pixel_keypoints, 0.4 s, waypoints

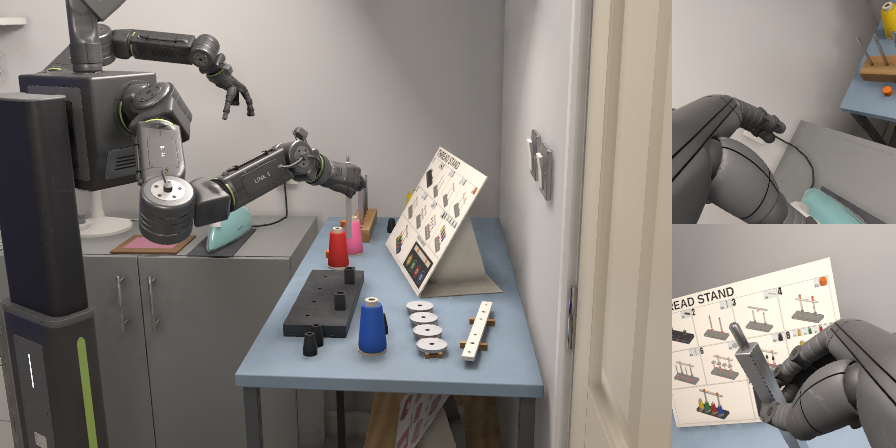R 28 -85 1675, 11 31 94, 99 1 -12, 7, tips 13 29 105, 19 48 106, 4 48 105, -8 35 47, -18 35 43. L -272 -304 2143, 3 97 25, -62 21 -76, 81, tips 13 11 103, 20 -89 104, 5 -90 105, -8 -34 55, -18 -32 50. Base. Camera 1449, -3 -97 -25

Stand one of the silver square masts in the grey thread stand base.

R494458392497489399507489399t504522491i499488495m500491496r500500500l500500500 L399270500t500500500i500500500m500500500r500500500l500500500 B500500500
